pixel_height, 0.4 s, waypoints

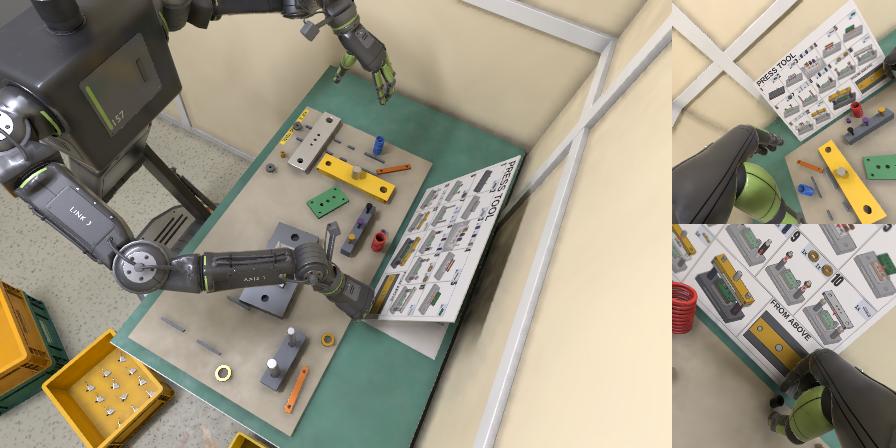R 103 942 288, 0 100 0, 96 0 -30, 15, tips 15 26 125, 15 68 126, 6 43 75, -10 40 66, -21 39 60. L 100 680 703, 0 100 0, -89 0 45, 96, tips 15 12 123, 21 -106 124, 4 -106 125, -13 -107 122, -28 -104 102. Base. Camera 972, 6 88 46, 100 -7 0

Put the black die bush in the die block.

R352302030500500500485t500511500i501490500m500500499r500500500l500500500 L359088292500500500500 B500500500
